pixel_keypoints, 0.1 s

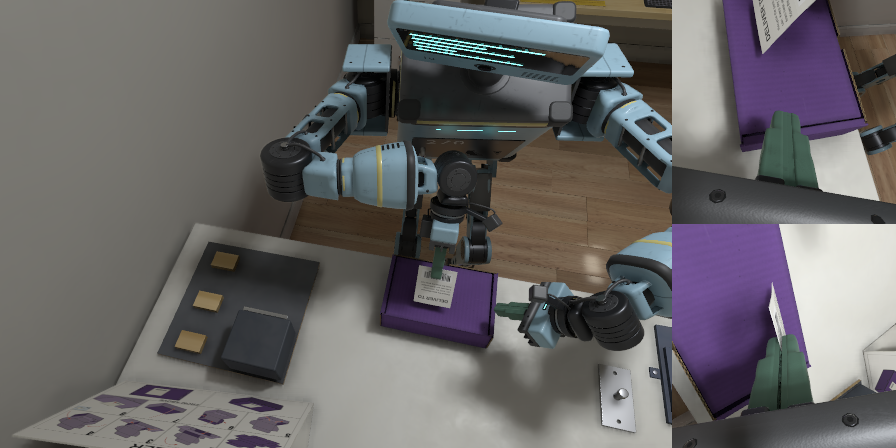R 203 95 917, -6 90 44, -26 41 -88, 0. L 326 168 891, -51 8 86, 57 -71 41, 0. Base. Camera 1812, -7 -55 -83

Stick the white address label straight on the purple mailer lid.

R608493515598569511599575517 L721634500666618502661634499 B500500500
